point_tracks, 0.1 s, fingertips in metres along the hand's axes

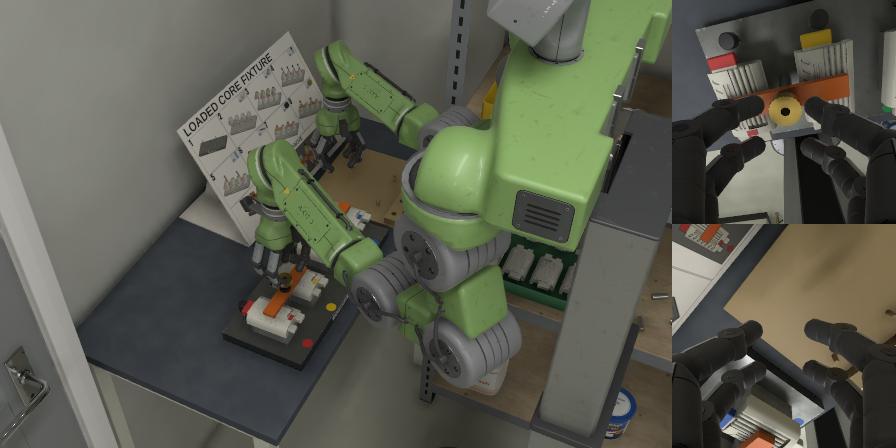R 6 -142 1933, 2 72 69, 96 -22 20, 31, tips 18 -23 146, 18 23 146, -18 23 147, -18 -23 147. L -98 84 1638, 2 72 70, 65 -54 54, 29, tips 19 22 146, 18 -23 146, -18 -23 147, -18 22 146. Base. Camera 1355, -2 -71 -70
0: (336.5, 115.1, 1.850)
1: (326.6, 161.2, 1.928)
2: (348.3, 156.6, 1.938)
3 thumb: (0.018, -0.023, 0.146)
4 index: (0.018, 0.023, 0.146)
5 middle: (-0.018, 0.023, 0.147)
6 ring: (-0.018, -0.023, 0.147)
10: (278.7, 221.8, 1.555)
11: (291.7, 260.4, 1.651)
12: (274.0, 275.3, 1.625)
13 thumb: (0.019, 0.022, 0.146)
14 index: (0.018, -0.023, 0.146)
15 middle: (-0.018, -0.023, 0.147)
16 ring: (-0.018, 0.022, 0.146)
base: (0.000, 0.000, 0.000)

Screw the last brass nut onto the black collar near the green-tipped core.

0: (344.1, 102.2, 1.900)
1: (334.6, 148.2, 1.977)
2: (354.7, 142.1, 1.991)
6 ring: (-0.018, -0.024, 0.146)
10: (278.4, 223.4, 1.563)
11: (290.8, 260.9, 1.661)
12: (274.3, 276.7, 1.633)
13 thumb: (0.019, 0.023, 0.146)
15 middle: (-0.018, -0.022, 0.147)
16 ring: (-0.018, 0.022, 0.147)
